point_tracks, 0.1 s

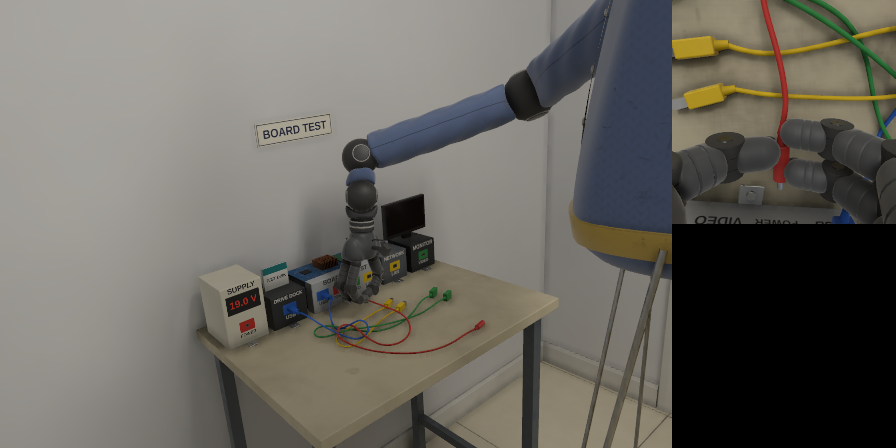R 66 190 1256, 2 98 21, -73 16 -67, 1, tips 0 -14 158, 15 7 160, -15 11 159. Base. Camera 585, -10 -95 -29
0: (360.9, 252.4, 1.231)
1: (364.2, 297.6, 1.263)
2: (358.5, 299.7, 1.249)
3: (0.000, -0.014, 0.158)
4: (0.015, 0.007, 0.160)
5: (-0.015, 0.011, 0.159)
base: (0.000, 0.000, 0.000)

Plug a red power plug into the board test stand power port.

0: (363.0, 244.5, 1.238)
1: (361.5, 291.4, 1.258)
2: (355.5, 292.2, 1.245)
3: (0.000, 0.011, 0.140)
4: (0.015, -0.016, 0.145)
5: (-0.015, -0.008, 0.147)
